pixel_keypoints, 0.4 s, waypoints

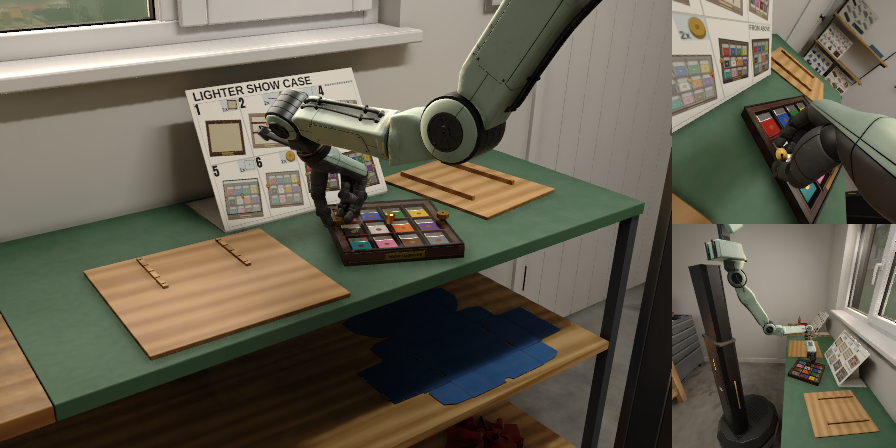R 0 -15 1484, -1 92 39, 76 -25 60, 22, tips 19 36 147, 31 77 149, 8 77 149, -13 52 67. Base. Camera 629, 1 -92 -40

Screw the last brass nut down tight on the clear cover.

R501401500498493498502482503t500501500i500500500m500500500r500499501 B500500500
